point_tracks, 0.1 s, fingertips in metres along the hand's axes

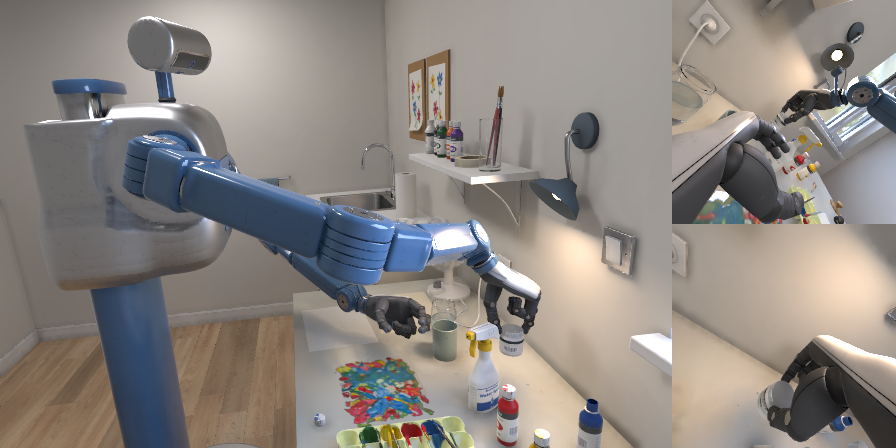R 451 266 1140, 5 97 23, 100 -5 -1, 27, tips 23 34 176, 21 101 178, 9 64 89, -15 61 79, -31 60 72. L 191 285 1237, 6 28 -96, -100 7 -4, 74, tips 21 -19 177, 34 -114 178, 9 -114 178, -14 -57 94, -30 -56 85. Camera 754, -7 -96 -26
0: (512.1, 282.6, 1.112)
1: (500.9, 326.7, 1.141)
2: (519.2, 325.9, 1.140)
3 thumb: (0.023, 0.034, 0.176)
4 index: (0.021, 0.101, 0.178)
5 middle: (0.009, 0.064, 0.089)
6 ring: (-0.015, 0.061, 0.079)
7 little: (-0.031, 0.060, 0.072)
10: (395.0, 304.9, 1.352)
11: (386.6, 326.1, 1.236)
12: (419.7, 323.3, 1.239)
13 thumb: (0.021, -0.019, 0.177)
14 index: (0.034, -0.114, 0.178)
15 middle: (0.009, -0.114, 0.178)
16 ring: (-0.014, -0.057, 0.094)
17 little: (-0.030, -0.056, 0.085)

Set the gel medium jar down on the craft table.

0: (533.0, 302.3, 1.082)
1: (524.6, 346.8, 1.112)
2: (537.2, 346.0, 1.111)
3 thumb: (0.024, 0.071, 0.164)
4 index: (0.027, 0.062, 0.164)
6 ring: (-0.015, 0.062, 0.079)
10: (395.0, 305.0, 1.352)
11: (386.6, 326.2, 1.235)
12: (419.7, 323.4, 1.239)
15 middle: (0.008, -0.114, 0.178)
16 ring: (-0.014, -0.057, 0.093)
17 little: (-0.030, -0.056, 0.084)
